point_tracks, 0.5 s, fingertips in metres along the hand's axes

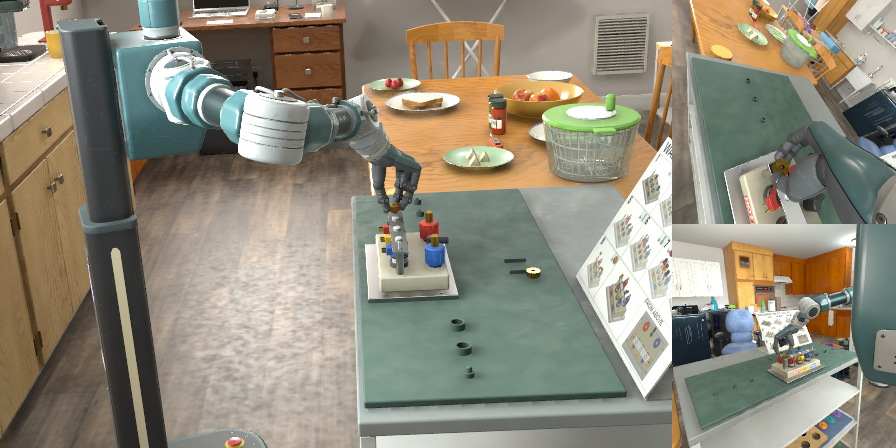R 112 -39 1815, 4 93 37, 77 -27 58, 15, tips 16 31 124, 24 59 125, 7 62 126, -10 43 56, -22 42 51. Base. Camera 1548, -5 -93 -36
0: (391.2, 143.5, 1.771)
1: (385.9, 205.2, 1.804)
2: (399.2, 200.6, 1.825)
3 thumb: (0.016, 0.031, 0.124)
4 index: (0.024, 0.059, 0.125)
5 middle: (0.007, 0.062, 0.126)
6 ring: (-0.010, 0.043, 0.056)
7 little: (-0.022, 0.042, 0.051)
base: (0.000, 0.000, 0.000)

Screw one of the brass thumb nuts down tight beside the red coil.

0: (391.6, 144.1, 1.770)
1: (388.3, 203.1, 1.817)
2: (398.5, 203.6, 1.811)
3 thumb: (0.016, 0.050, 0.117)
4 index: (0.022, 0.051, 0.122)
5 middle: (0.005, 0.049, 0.120)
